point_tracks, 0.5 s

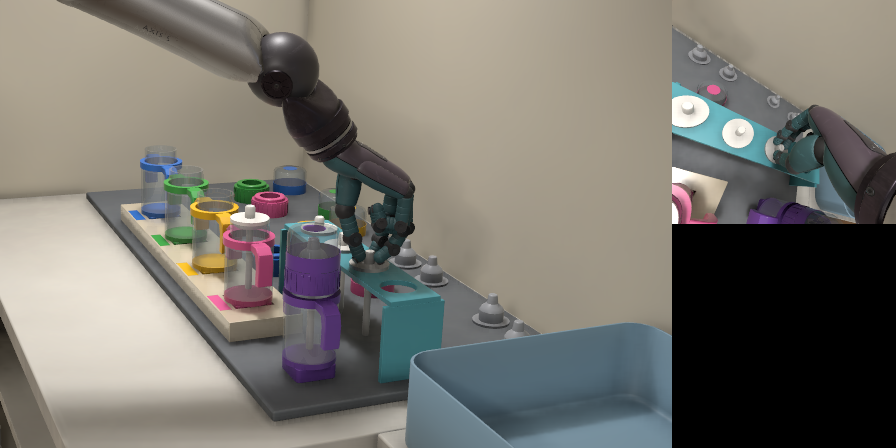R 39 29 1262, -4 96 29, 95 -5 30, 6, tips 15 33 125, 24 54 126, 7 55 126, -10 40 66, -21 39 60. Base. Camera 1315, 4 -96 -29
0: (375.7, 144.6, 1.227)
1: (358.9, 249.2, 1.258)
2: (380.8, 247.9, 1.266)
3: (0.015, 0.033, 0.125)
4: (0.024, 0.054, 0.126)
5: (0.007, 0.055, 0.126)
6: (-0.010, 0.040, 0.066)
7: (-0.021, 0.039, 0.060)
base: (0.000, 0.000, 0.000)

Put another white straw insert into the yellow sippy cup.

0: (378.6, 103.9, 1.214)
1: (364.2, 210.5, 1.245)
2: (381.1, 209.7, 1.251)
3: (0.016, 0.047, 0.121)
4: (0.022, 0.050, 0.123)
5: (0.006, 0.051, 0.123)
6: (-0.010, 0.040, 0.061)
7: (-0.020, 0.039, 0.057)
